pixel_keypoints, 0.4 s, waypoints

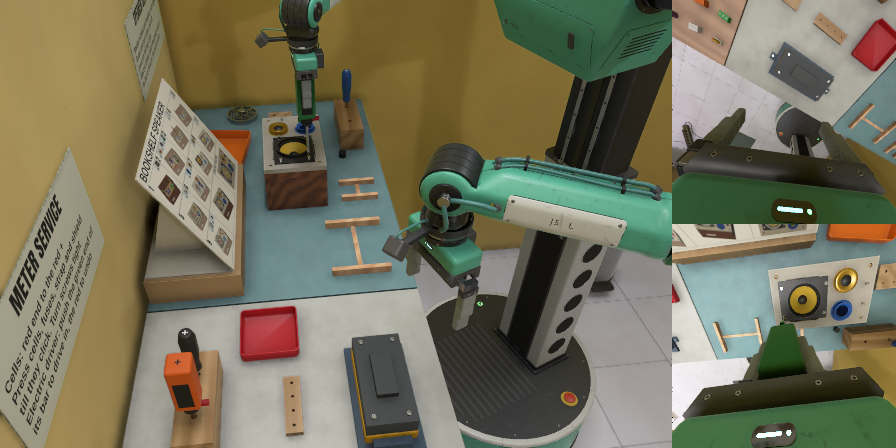R -72 -299 1351, 1 76 64, -18 -63 75, 42. L 148 102 846, 1 76 65, -46 -57 68, 110. Base. Camera 963, -1 -76 -65

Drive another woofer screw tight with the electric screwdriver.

R466244504471323507467308501 L607511500574560500624646500 B500500500
